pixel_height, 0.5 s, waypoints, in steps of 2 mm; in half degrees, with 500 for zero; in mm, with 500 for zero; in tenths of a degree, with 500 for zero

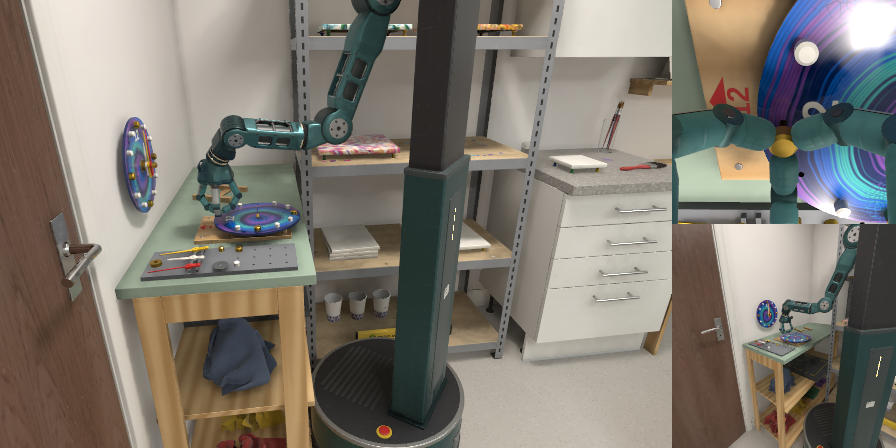R -322 420 1112, 0 100 0, 93 0 -36, 13, tips 0 -15 135, 13 7 135, -13 7 136. Base. Camera 1330, 0 38 93, 100 0 0

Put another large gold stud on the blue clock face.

R220218447499500499487t500505497i490494494m510494494 B500500500
